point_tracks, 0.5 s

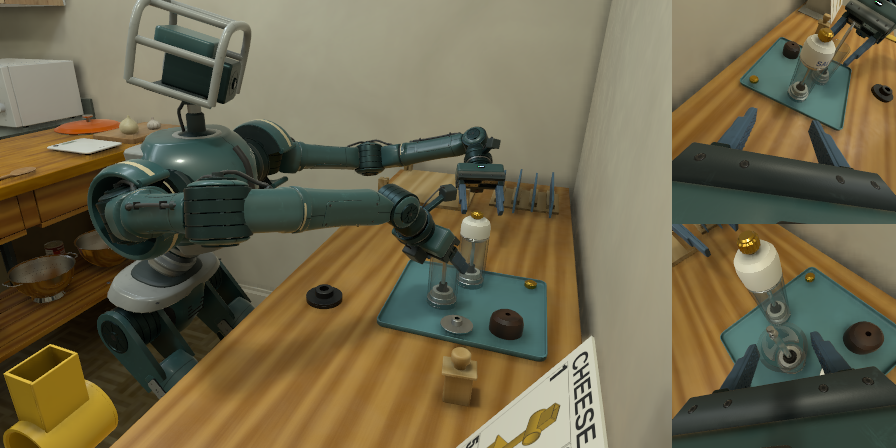R 213 69 936, 55 48 69, 64 30 -71, 72. L 346 -36 1138, -9 85 -52, -99 -4 9, 73. Base. Camera 528, 0 -92 -39
0: (417.9, 229.9, 0.854)
1: (426.0, 250.6, 0.969)
2: (463.8, 267.1, 0.904)
10: (477.7, 167.7, 1.201)
11: (461.2, 206.9, 1.143)
12: (501.3, 208.5, 1.134)
base: (0.000, 0.000, 0.000)

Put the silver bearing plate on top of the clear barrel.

0: (409.5, 235.6, 0.843)
1: (419.4, 255.9, 0.958)
2: (456.9, 273.1, 0.892)
10: (477.7, 167.5, 1.201)
11: (461.1, 206.7, 1.143)
12: (501.3, 208.3, 1.134)
